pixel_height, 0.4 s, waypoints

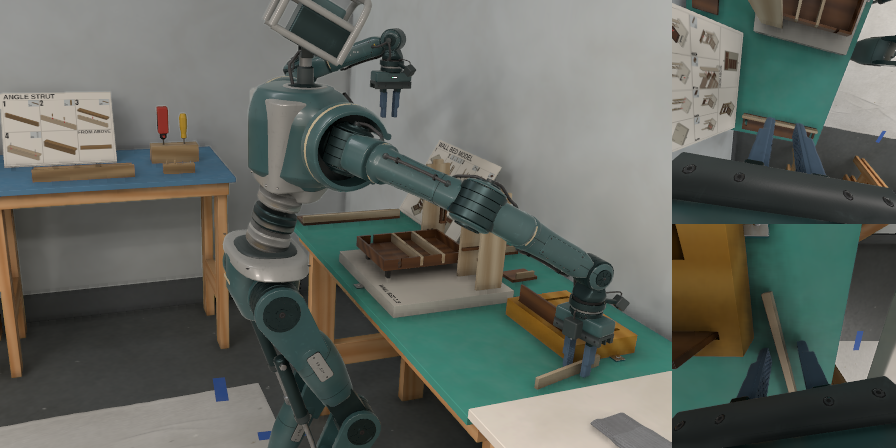R 519 725 1284, 0 100 0, 55 0 -84, 33. L 167 354 2066, 0 100 0, -94 0 -34, 24. Base. Camera 744, 1 32 95, 100 -3 0

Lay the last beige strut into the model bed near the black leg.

R576365019500500500467 B500500500
